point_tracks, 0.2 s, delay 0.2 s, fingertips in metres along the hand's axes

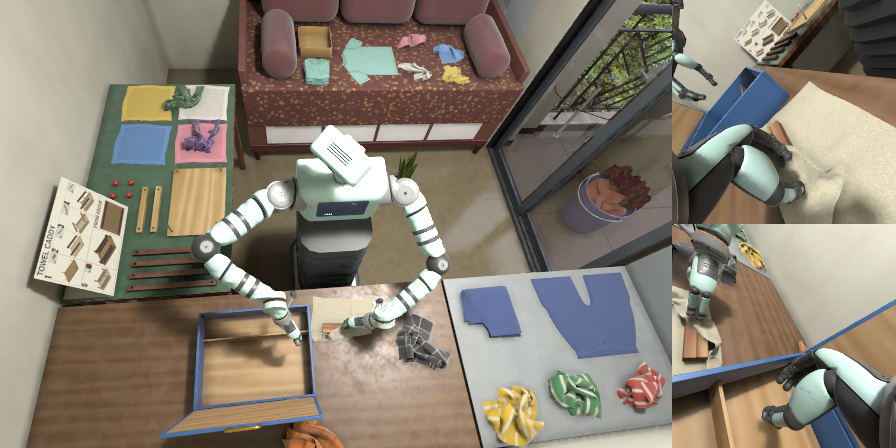R -157 410 1379, -10 45 89, 58 75 -32, 31, tips 12 18 105, 17 61 106, 4 61 106. L 69 418 1538, -9 45 89, 99 -2 11, 28, tips 13 -19 104, 18 -60 105, 4 -60 105. Base. Camera 1580, 9 -45 -89
0: (292.5, 326.7, 1.272)
1: (289.0, 327.5, 1.387)
2: (296.5, 339.0, 1.370)
3 thumb: (0.012, 0.018, 0.105)
4 index: (0.017, 0.061, 0.106)
5 middle: (0.004, 0.061, 0.106)
10: (355.6, 317.3, 1.431)
11: (357.3, 323.6, 1.541)
12: (345.8, 324.2, 1.535)
13 thumb: (0.013, -0.019, 0.104)
14 index: (0.018, -0.060, 0.105)
15 middle: (0.004, -0.060, 0.105)
base: (0.000, 0.000, 0.000)

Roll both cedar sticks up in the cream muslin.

0: (292.6, 326.8, 1.272)
1: (289.0, 327.6, 1.387)
2: (296.5, 339.2, 1.370)
3 thumb: (0.013, 0.018, 0.105)
4 index: (0.018, 0.061, 0.106)
5 middle: (0.003, 0.061, 0.105)
10: (355.7, 317.5, 1.433)
11: (357.0, 323.8, 1.542)
12: (346.3, 324.3, 1.537)
13 thumb: (0.013, -0.022, 0.104)
14 index: (0.018, -0.057, 0.105)
15 middle: (0.004, -0.059, 0.105)
